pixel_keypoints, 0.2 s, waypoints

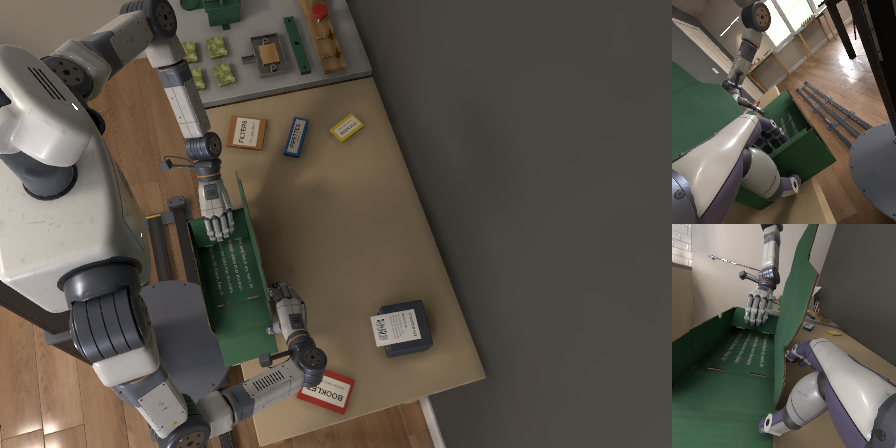R -167 216 1474, -51 -3 86, 4 -100 -1, 90, tips 17 -7 124, 21 93 127, 4 104 125, -13 105 122, -27 102 104. L -328 8 1546, -1 64 77, -24 -75 62, 51, tips 15 -17 124, 21 -83 125, 4 -83 125, -13 -80 122, -27 -82 109. Base. Camera 2268, 8 -39 -92

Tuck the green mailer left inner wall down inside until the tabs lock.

R454638504433654504434595503t493501499i500499500m500500500r500500500l500502500 L371461500377489500379517506t500495499i500505500m500504500r500504500l500503500 B500500500
